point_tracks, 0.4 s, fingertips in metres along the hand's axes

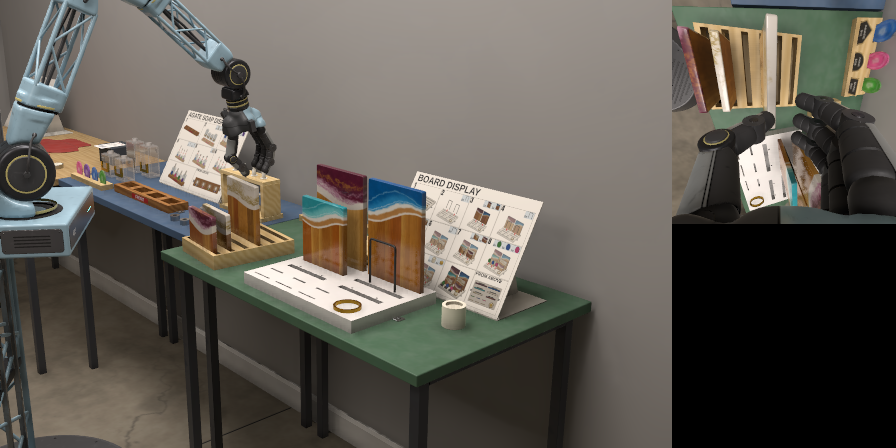R -236 -164 2430, 16 87 46, 81 -39 45, 24, tips 0 -25 176, 30 23 178, 0 22 178, -30 22 178. Base. Camera 812, 0 -96 -29
0: (242.2, 125.7, 2.375)
1: (244.6, 167.8, 2.421)
2: (257.9, 162.3, 2.440)
3 thumb: (0.000, -0.025, 0.176)
4 index: (0.030, 0.023, 0.178)
5 middle: (0.000, 0.022, 0.178)
6 ring: (-0.030, 0.022, 0.178)
base: (0.000, 0.000, 0.000)

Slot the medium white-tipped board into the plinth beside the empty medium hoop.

0: (233.1, 129.5, 2.410)
1: (235.7, 170.8, 2.457)
2: (248.9, 165.3, 2.476)
3 thumb: (0.000, -0.026, 0.176)
5 middle: (0.000, 0.023, 0.178)
6 ring: (-0.030, 0.023, 0.178)
